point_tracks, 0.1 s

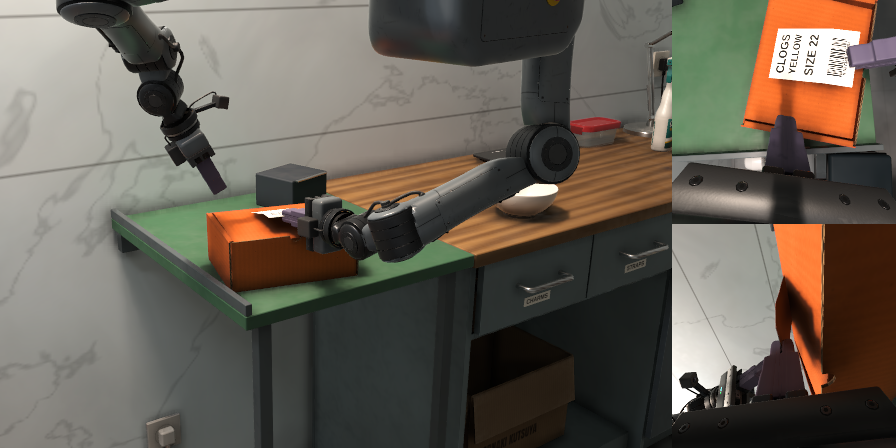R -83 -16 1483, -63 -16 76, 2 97 23, 0. L -224 -73 1499, 40 76 51, 38 37 -85, 0. Base. Camera 587, 1 -95 -32
0: (331.3, 225.2, 1.392)
1: (290.5, 209.2, 1.480)
2: (290.9, 219.8, 1.485)
10: (184.5, 131.8, 1.438)
11: (217.3, 185.9, 1.490)
12: (214.6, 182.4, 1.507)
base: (0.000, 0.000, 0.000)

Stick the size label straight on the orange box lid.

0: (331.2, 226.7, 1.394)
1: (290.5, 212.8, 1.483)
2: (291.0, 223.3, 1.487)
10: (205.8, 136.8, 1.468)
11: (237.3, 189.6, 1.521)
12: (234.5, 186.2, 1.538)
